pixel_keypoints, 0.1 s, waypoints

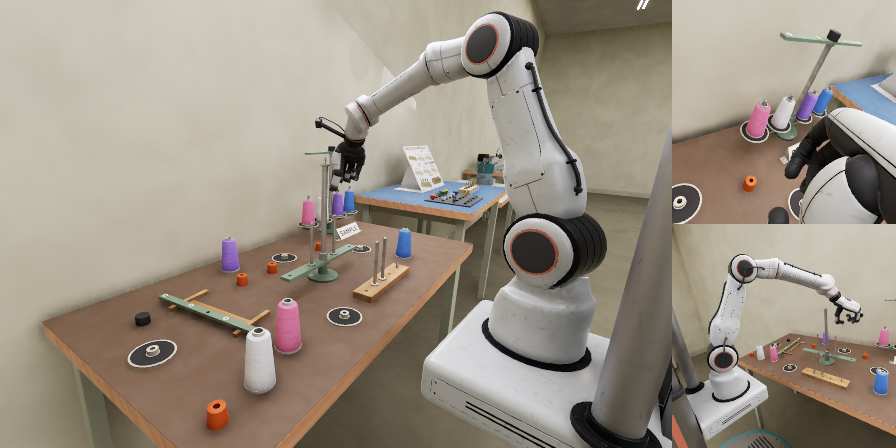R -13 -113 1149, -26 92 28, 2 -28 96, 22, tips 24 36 155, 24 97 156, 9 62 105, -14 57 93, -31 56 83. Base. Camera 458, 3 -96 -27

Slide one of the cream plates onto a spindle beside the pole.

R498397527486450527489445534t500500500i500500500m500500500r500500500l501500501 B500500500
